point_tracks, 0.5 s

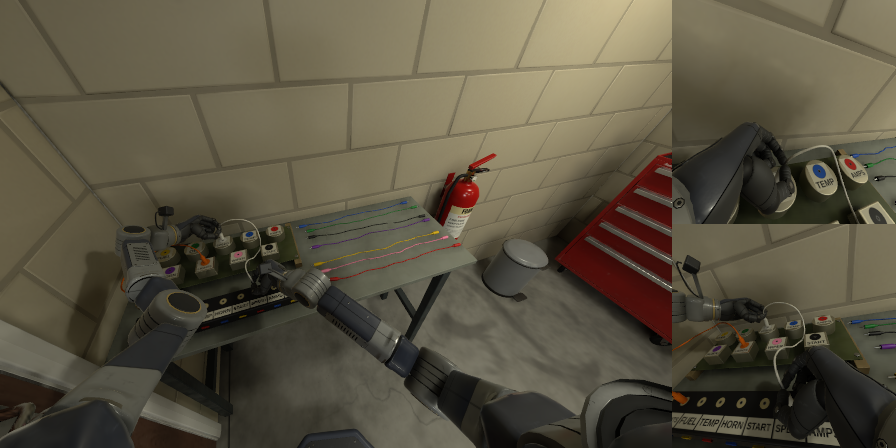R -240 175 644, -77 55 33, -16 -66 74, 0, tips 18 37 106, 19 53 108, 6 43 74, -10 40 66, -21 39 60. L -393 26 771, 73 31 61, 32 63 -71, 0, tips 18 -37 107, 19 -53 108, 6 -43 74, -10 -40 66, -21 -39 59. Base. Camera 626, 0 -75 -66
0: (280.1, 263.3, 0.605)
1: (251.1, 286.9, 0.637)
2: (251.9, 280.9, 0.651)
3: (0.018, 0.037, 0.106)
4: (0.019, 0.053, 0.108)
5: (0.006, 0.043, 0.074)
6: (-0.010, 0.040, 0.066)
7: (-0.021, 0.039, 0.060)
10: (180.8, 219.6, 0.699)
11: (220.8, 232.5, 0.764)
12: (221.0, 228.8, 0.778)
13: (0.018, -0.037, 0.107)
14: (0.019, -0.053, 0.108)
15: (0.006, -0.043, 0.074)
16: (-0.010, -0.040, 0.066)
17: (-0.021, -0.039, 0.059)
base: (0.000, 0.000, 0.000)

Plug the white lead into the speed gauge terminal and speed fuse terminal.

0: (282.0, 267.3, 0.616)
1: (253.2, 290.3, 0.648)
2: (254.0, 284.4, 0.662)
3: (0.018, 0.044, 0.103)
4: (0.020, 0.045, 0.104)
5: (0.006, 0.043, 0.071)
6: (-0.010, 0.040, 0.063)
7: (-0.021, 0.039, 0.057)
10: (182.9, 224.2, 0.709)
11: (222.2, 236.6, 0.775)
12: (222.4, 232.8, 0.789)
13: (0.018, -0.045, 0.103)
14: (0.020, -0.044, 0.104)
15: (0.006, -0.043, 0.071)
16: (-0.010, -0.040, 0.063)
17: (-0.021, -0.039, 0.057)
